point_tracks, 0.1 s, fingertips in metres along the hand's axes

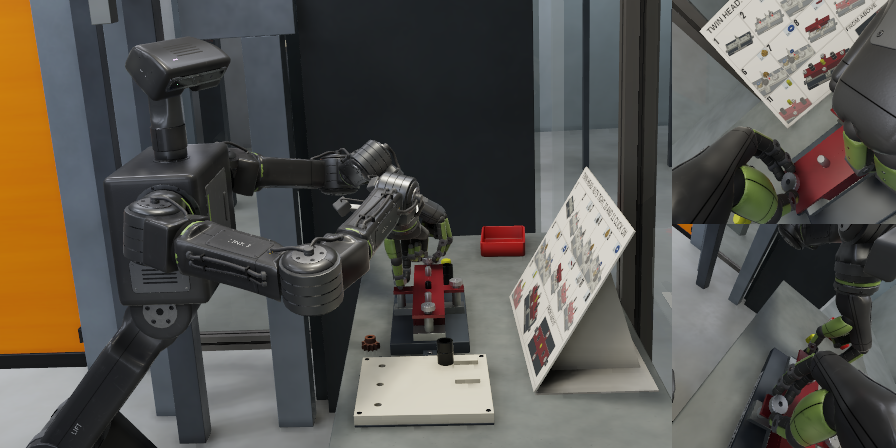R 122 102 1794, 8 95 29, 16 -30 94, 16, tips 15 32 124, 25 63 126, 5 63 125, -10 43 56, -22 42 51. L 185 62 1907, 7 96 28, -99 3 17, 16, tips 14 -30 124, 24 -62 125, 6 -62 125, -10 -43 56, -22 -42 50. Base. Camera 703, -7 -96 -28
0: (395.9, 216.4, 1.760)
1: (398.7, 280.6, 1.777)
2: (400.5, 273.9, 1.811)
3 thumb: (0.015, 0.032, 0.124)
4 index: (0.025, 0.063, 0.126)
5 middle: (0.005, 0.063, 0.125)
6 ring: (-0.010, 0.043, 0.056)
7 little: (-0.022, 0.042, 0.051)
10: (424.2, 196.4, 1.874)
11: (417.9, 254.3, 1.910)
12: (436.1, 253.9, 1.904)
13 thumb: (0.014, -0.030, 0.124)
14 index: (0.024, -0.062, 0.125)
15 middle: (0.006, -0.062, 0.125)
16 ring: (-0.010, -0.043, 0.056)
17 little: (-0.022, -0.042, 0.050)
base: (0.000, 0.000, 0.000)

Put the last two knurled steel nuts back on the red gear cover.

0: (396.3, 217.2, 1.759)
1: (399.5, 280.0, 1.784)
2: (400.0, 276.0, 1.804)
3 thumb: (0.017, 0.045, 0.120)
4 index: (0.022, 0.055, 0.123)
5 middle: (0.006, 0.058, 0.123)
6 ring: (-0.010, 0.042, 0.056)
7 little: (-0.021, 0.042, 0.051)
10: (425.1, 197.4, 1.874)
11: (422.2, 255.2, 1.909)
12: (432.8, 254.8, 1.907)
13 thumb: (0.017, -0.051, 0.117)
14 index: (0.023, -0.054, 0.122)
15 middle: (0.006, -0.053, 0.122)
16 ring: (-0.011, -0.042, 0.056)
